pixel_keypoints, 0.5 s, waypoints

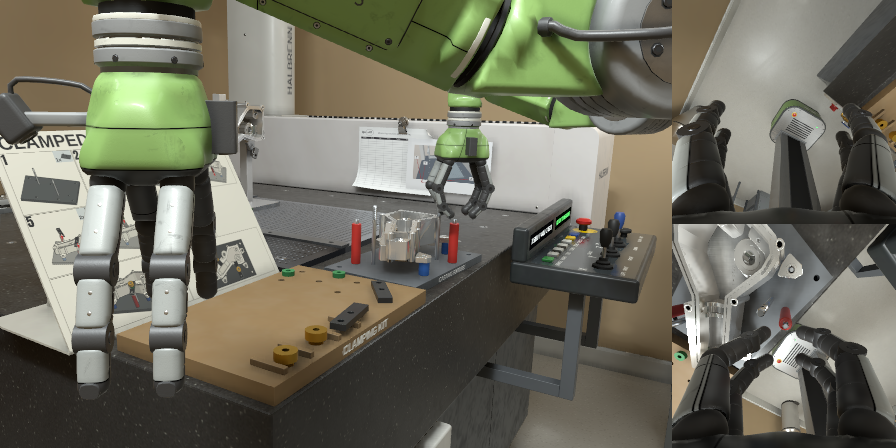R 225 -27 1063, -2 98 21, 99 -1 15, 27, tips 19 -22 147, 18 22 146, -18 21 146, -18 -21 146. L -110 59 363, -2 98 20, -9 -20 98, 126, tips 18 74 147, 18 -74 147, -18 -74 147, -18 74 147. Base. Camera 1157, 2 -98 -20

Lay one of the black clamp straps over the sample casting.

R624377500605475498635475500t500488503i500511503m500512503r500488503 L317349501 B500500500
